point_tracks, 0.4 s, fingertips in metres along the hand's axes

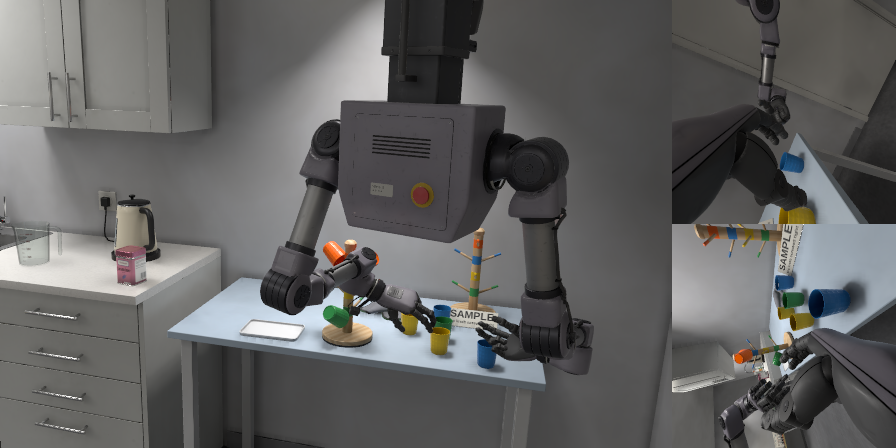R 403 263 1578, -87 -49 1, -21 39 90, 72, tips 15 3 125, 24 90 125, 5 90 125, -11 40 66, -27 37 59. L 218 282 1637, 48 74 46, -80 16 58, 74, tips 15 -2 125, 25 -91 126, 5 -91 125, -11 -40 66, -27 -38 60. Base. Camera 1568, 3 -98 -22
0: (527.9, 345.7, 1.576)
1: (495.9, 318.8, 1.536)
2: (480.6, 327.1, 1.619)
3 thumb: (0.015, 0.003, 0.125)
4 index: (0.024, 0.090, 0.125)
5 middle: (0.005, 0.090, 0.125)
6 ring: (-0.011, 0.040, 0.066)
7 little: (-0.027, 0.037, 0.059)
10: (395.6, 296.1, 1.582)
11: (400.0, 327.2, 1.664)
12: (430.1, 325.2, 1.610)
13 thumb: (0.015, -0.002, 0.125)
14 index: (0.025, -0.091, 0.126)
15 middle: (0.005, -0.091, 0.125)
16 ring: (-0.011, -0.040, 0.066)
17 little: (-0.027, -0.038, 0.060)
base: (0.000, 0.000, 0.000)

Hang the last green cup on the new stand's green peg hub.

0: (518.6, 346.1, 1.556)
1: (482.1, 319.1, 1.529)
2: (473.2, 324.6, 1.617)
4 index: (0.025, 0.090, 0.125)
7 little: (-0.027, 0.037, 0.060)
10: (428.6, 274.8, 1.671)
11: (421.9, 314.3, 1.722)
12: (454.8, 309.1, 1.696)
16 ring: (-0.012, -0.040, 0.065)
17 little: (-0.027, -0.038, 0.059)
